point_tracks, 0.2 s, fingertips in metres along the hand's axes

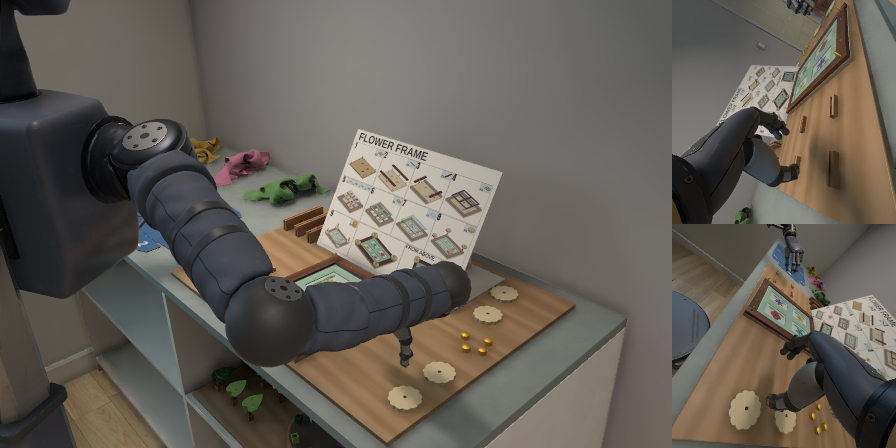R 93 205 1039, 2 83 56, -51 -48 72, 67, tips 15 6 125, 23 88 126, 6 87 125, -10 40 66, -21 39 60. L -278 44 1455, 54 59 61, -82 20 53, 48, tips 15 -15 124, 23 -78 125, 6 -79 125, -10 -40 66, -21 -39 60. Base. Camera 748, -5 -90 -44
0: (391.4, 289.2, 0.972)
1: (404.4, 359.2, 1.008)
2: (375.4, 327.8, 1.070)
3 thumb: (0.015, 0.006, 0.125)
4 index: (0.023, 0.088, 0.126)
5 middle: (0.006, 0.087, 0.125)
6 ring: (-0.010, 0.040, 0.066)
7 little: (-0.021, 0.039, 0.060)
10: (183.8, 211.3, 1.383)
11: (208.2, 244.0, 1.474)
12: (228.8, 238.7, 1.437)
13 thumb: (0.015, -0.015, 0.124)
14 index: (0.023, -0.078, 0.125)
15 middle: (0.006, -0.079, 0.125)
16 ring: (-0.010, -0.040, 0.066)
17 little: (-0.021, -0.039, 0.060)
base: (0.000, 0.000, 0.000)

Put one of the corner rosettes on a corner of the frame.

0: (401.0, 309.0, 0.970)
1: (415.7, 381.3, 0.997)
2: (384.7, 351.7, 1.062)
10: (183.8, 211.4, 1.383)
11: (208.2, 244.1, 1.474)
12: (228.9, 238.7, 1.437)
13 thumb: (0.016, -0.014, 0.124)
14 index: (0.024, -0.079, 0.125)
16 ring: (-0.010, -0.040, 0.065)
